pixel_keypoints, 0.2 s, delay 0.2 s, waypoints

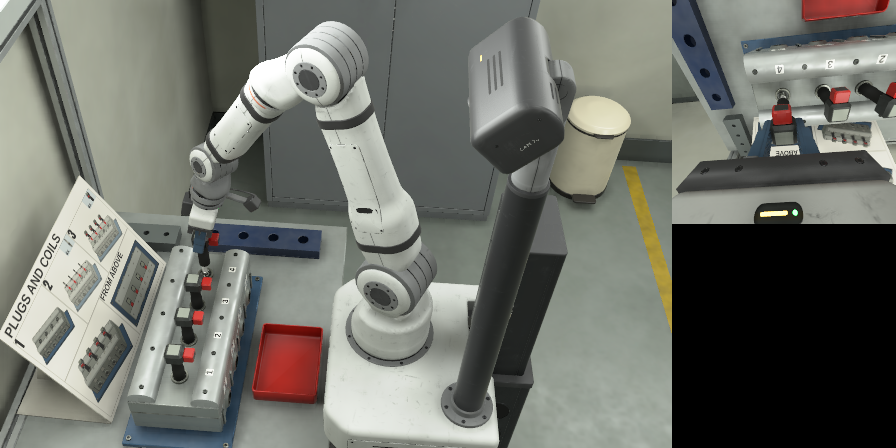R -274 32 1527, -23 67 70, -8 71 -70, 32. Base. Camera 1341, 2 -70 -71

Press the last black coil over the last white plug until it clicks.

R374482519367536511366546525 B501500500
